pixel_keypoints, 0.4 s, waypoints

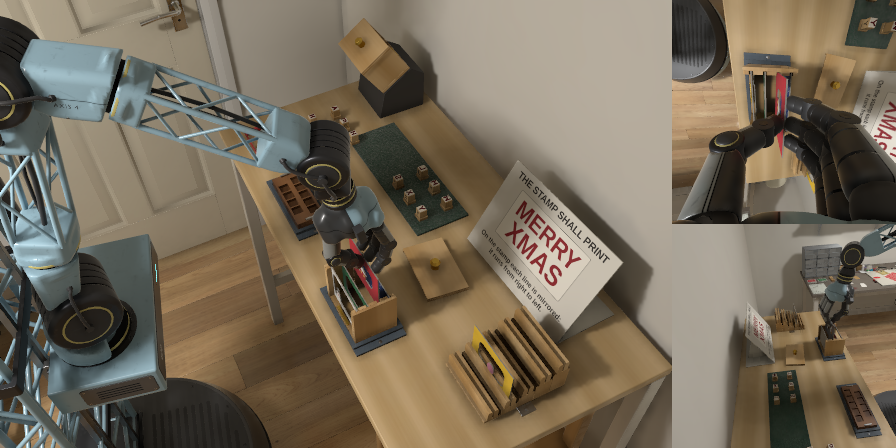R 49 58 1262, 24 58 78, 88 -47 8, 0, tips 0 -12 175, 30 10 178, 0 10 177, -30 9 178. Base. Camera 1163, -7 -66 -75

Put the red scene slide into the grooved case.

R512514527522572526531564526t500505498i500498499m500498499r500498499 B500500500
